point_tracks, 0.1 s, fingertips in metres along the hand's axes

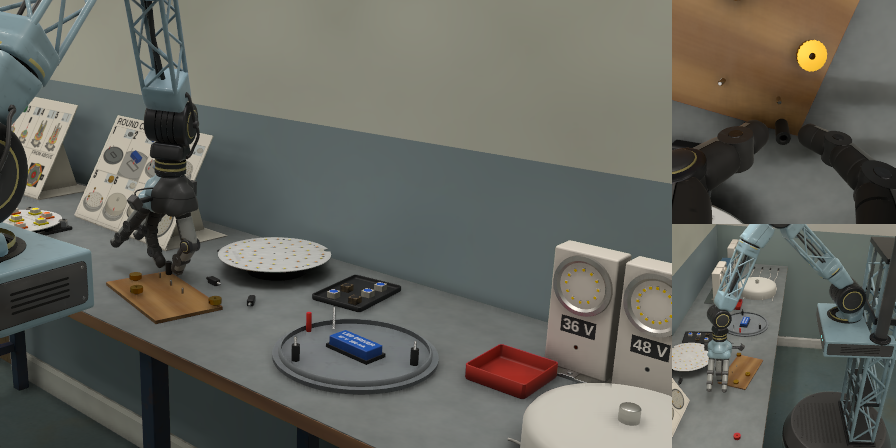R -330 70 1693, -8 95 31, -79 -25 56, 25, tips 0 -26 176, 30 123 159, 0 23 178, -30 125 157. Camera 570, 2 -96 -27
0: (168.8, 200.6, 1.655)
1: (175.5, 261.8, 1.680)
2: (159.9, 255.5, 1.705)
3 thumb: (0.000, -0.026, 0.176)
4 index: (0.030, 0.123, 0.159)
5 middle: (0.000, 0.023, 0.178)
6 ring: (-0.030, 0.125, 0.157)

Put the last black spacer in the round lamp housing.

0: (168.8, 200.6, 1.655)
1: (173.8, 261.1, 1.682)
2: (161.5, 256.1, 1.702)
3 thumb: (0.000, -0.021, 0.176)
4 index: (0.030, 0.125, 0.157)
5 middle: (0.000, 0.018, 0.178)
6 ring: (-0.030, 0.125, 0.156)
